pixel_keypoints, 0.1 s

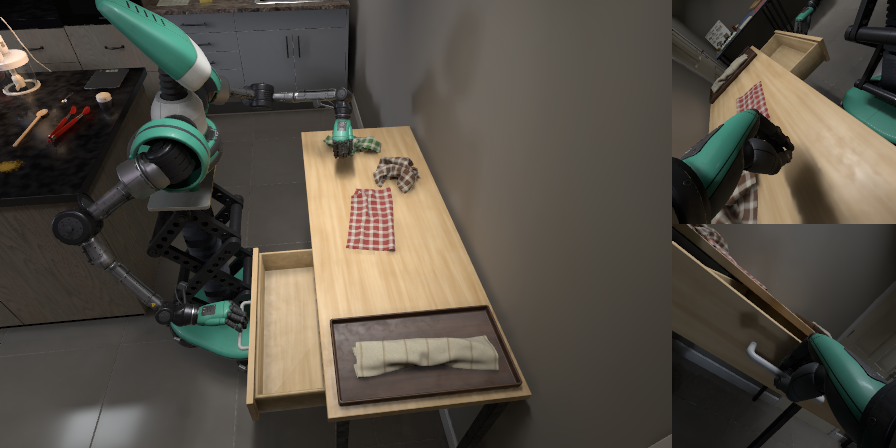R -293 299 1249, 56 54 62, 82 -48 -33, 3, tips 15 37 124, 20 55 127, 4 55 126, -12 57 122, -28 52 110. L 7 -271 1575, -1 71 70, 6 -70 71, 0, tips 14 -42 123, 22 -51 126, 4 -50 125, -12 -51 122, -28 -53 109. Base. Camera 1863, 0 -71 -70

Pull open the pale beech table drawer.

R372618499400643498403641500t504530486i500480491m501490496r501494498l501497499 L501355500501393500501398500t501498499i500502499m500500500r500500500l500500500 B500500500
